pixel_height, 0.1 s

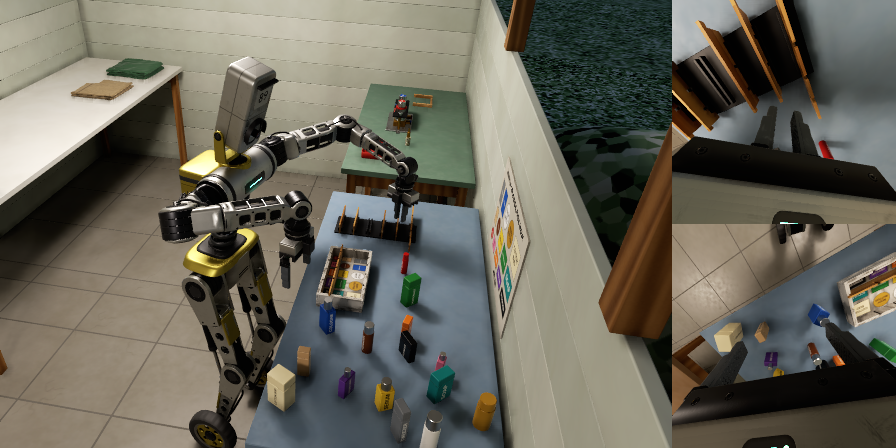R -65 914 1171, 0 100 0, 41 0 91, 110. L 290 1070 1722, -1 100 0, 69 0 -72, 21. Base. Camera 1189, 2 54 84, 100 -5 0

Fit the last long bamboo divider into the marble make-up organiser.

R296270275 L407213113501460499500
